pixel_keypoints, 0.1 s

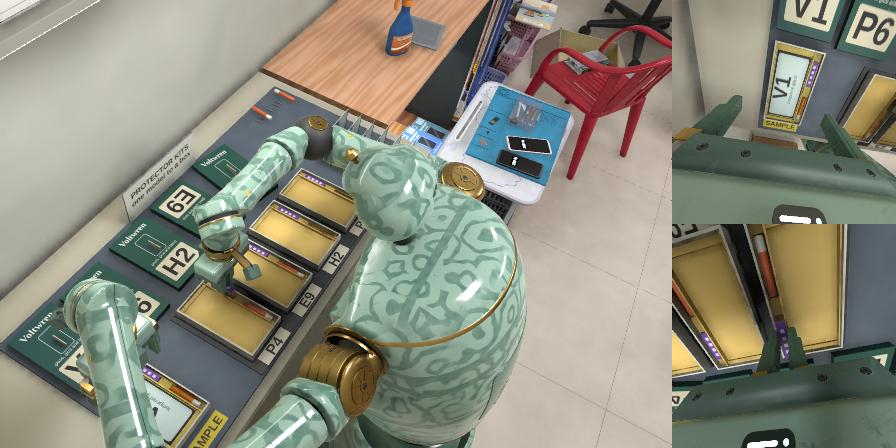R -225 121 1171, -10 62 78, -48 65 -59, 12. L -335 244 939, -10 62 78, 50 -64 58, 110. Base. Camera 1898, 11 -61 -78

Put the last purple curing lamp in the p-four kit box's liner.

R385537503392582501385595504 L279672500 B500500500
